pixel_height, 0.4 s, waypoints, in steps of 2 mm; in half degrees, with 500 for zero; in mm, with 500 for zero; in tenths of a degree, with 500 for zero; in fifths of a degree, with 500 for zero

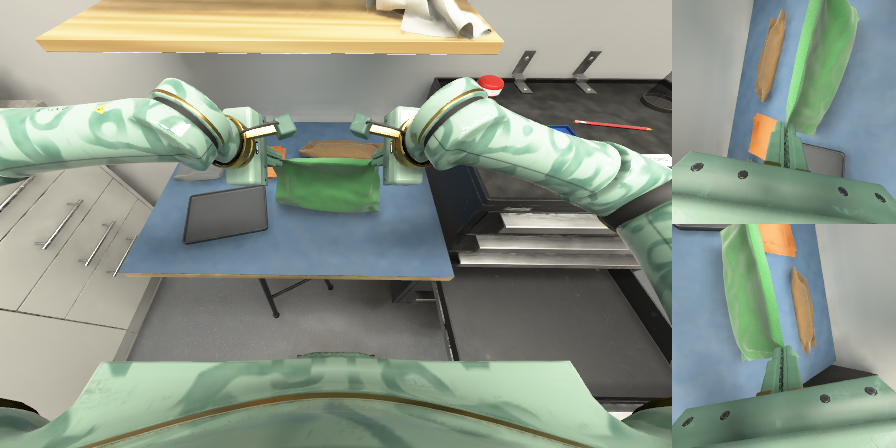R 85 312 347, -22 76 61, 0 -63 78, 2. L -122 312 346, 21 76 61, 0 62 -78, 3. Base. Head 0 58. Camera 1302, 0 85 53, 100 0 0

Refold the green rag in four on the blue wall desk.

R375229444466500499498 L279230444466500500501 B500500500
